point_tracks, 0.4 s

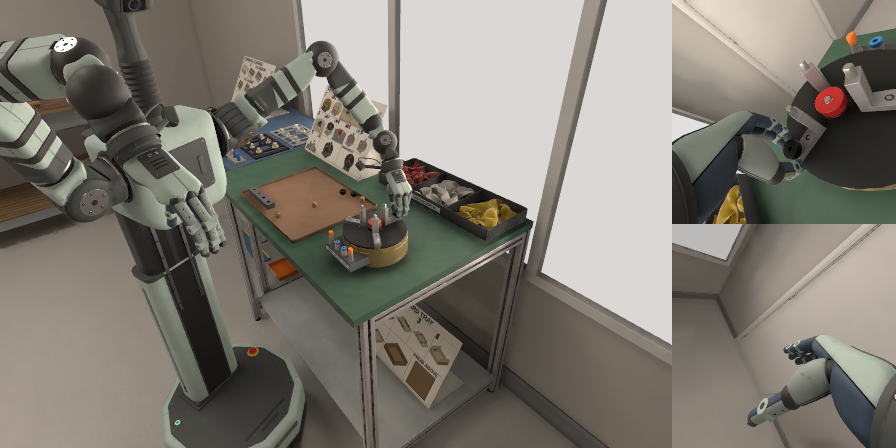R -192 9 572, 7 84 54, 81 27 -53, 81, tips 13 -10 103, 18 89 104, 3 89 105, -11 90 102. L 179 -39 1242, 7 84 53, -38 -47 79, 26, tips 12 -20 104, 20 -59 105, 5 -57 105, -9 -36 47. Base. Camera 762, -7 -84 -54
0: (167.6, 146.7, 0.507)
1: (170.5, 219.9, 0.599)
2: (217.6, 240.9, 0.546)
3: (0.013, -0.010, 0.103)
4: (0.018, 0.089, 0.104)
5: (0.003, 0.089, 0.105)
6: (-0.011, 0.090, 0.102)
10: (396.4, 172.5, 1.178)
11: (392.2, 206.1, 1.261)
12: (400.0, 213.2, 1.224)
13: (0.012, -0.020, 0.104)
14: (0.020, -0.059, 0.105)
15: (0.005, -0.057, 0.105)
16: (-0.009, -0.036, 0.047)
base: (0.000, 0.000, 0.000)

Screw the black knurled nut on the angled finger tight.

0: (167.4, 146.8, 0.507)
1: (170.4, 220.0, 0.599)
2: (217.4, 241.0, 0.546)
10: (395.9, 172.4, 1.178)
11: (387.9, 208.8, 1.249)
12: (404.0, 210.3, 1.235)
13: (0.012, -0.019, 0.104)
15: (0.005, -0.060, 0.105)
16: (-0.009, -0.034, 0.053)
base: (0.000, 0.000, -0.001)
